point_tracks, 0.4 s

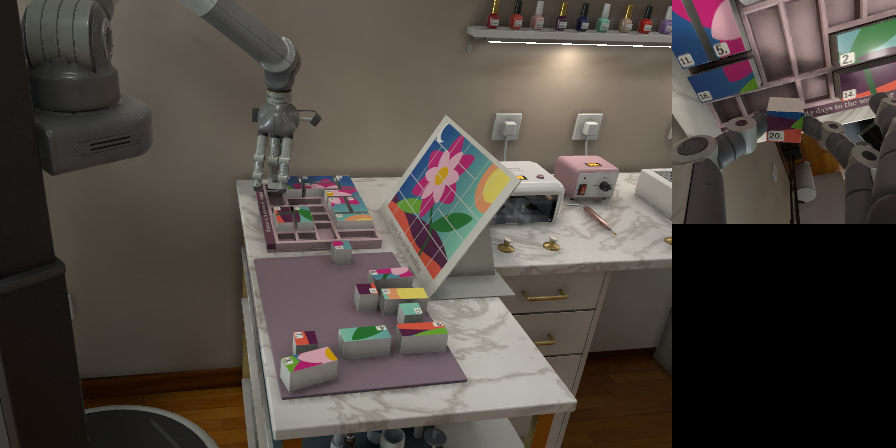R -146 -136 1615, -6 89 44, -11 44 -89, 33, tips 0 -29 176, 30 95 176, 0 27 178, -30 94 176. Base. Camera 717, 6 -89 -44
0: (277.7, 122.8, 1.562)
1: (278.6, 165.1, 1.639)
2: (274.5, 172.7, 1.592)
3: (0.000, -0.029, 0.176)
4: (0.030, 0.095, 0.176)
5: (0.000, 0.027, 0.178)
6: (-0.030, 0.094, 0.176)
base: (0.000, 0.000, 0.000)

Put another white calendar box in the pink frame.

0: (274.4, 115.5, 1.640)
1: (272.9, 157.0, 1.711)
2: (274.0, 162.3, 1.678)
3: (0.000, -0.021, 0.174)
5: (0.000, 0.014, 0.174)
